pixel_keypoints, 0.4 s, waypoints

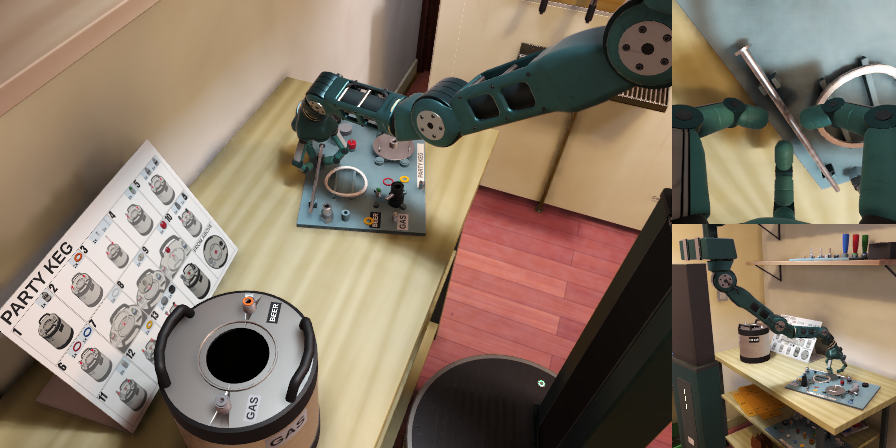R -45 -138 1312, 0 68 74, 41 67 -62, 32, tips 0 -25 137, 21 12 137, -21 12 137. Base. Camera 1705, 0 -68 -73

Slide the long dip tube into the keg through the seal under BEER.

R478353509476407507483425510t500500500i500500500m500500500
